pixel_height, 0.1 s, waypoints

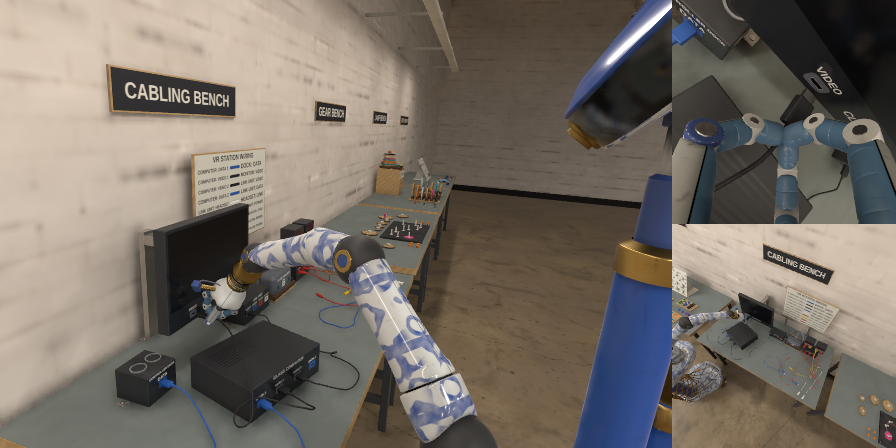R -307 529 1006, -54 79 28, 12 -26 96, 0, tips 0 -7 133, 5 4 131, -6 7 135. Base. Camera 702, 1 24 97, 100 -6 0

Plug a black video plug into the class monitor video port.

R208316172500499500525t500522478i476485471m526481466 B500501500
